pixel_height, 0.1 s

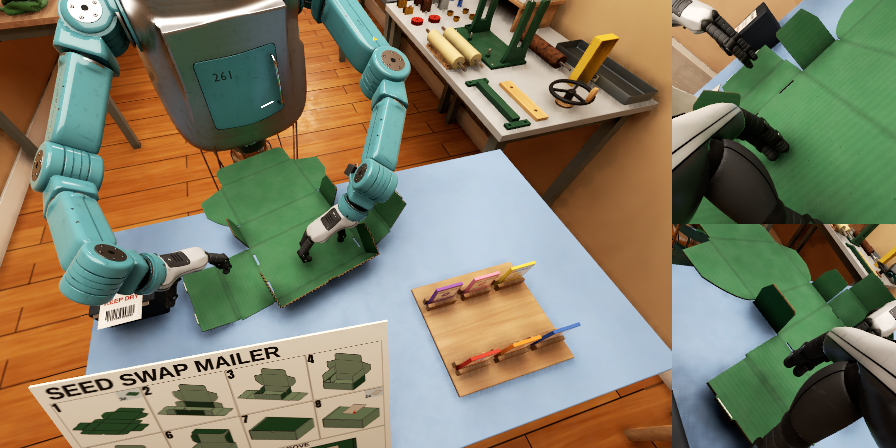R -282 603 273, -8 100 -5, 69 9 72, 96, tips 15 -12 123, 21 105 124, 4 106 125. L -29 651 389, -3 100 3, 87 1 49, 75, tips 16 -1 124, 21 -90 126, 5 -91 124. Base. Camera 667, 0 82 57, 100 0 0

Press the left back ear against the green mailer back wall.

R207260081511508505486t500513502i500491501m500488500 L323247002502500500498t500497501i500500500m499499501 B500500500
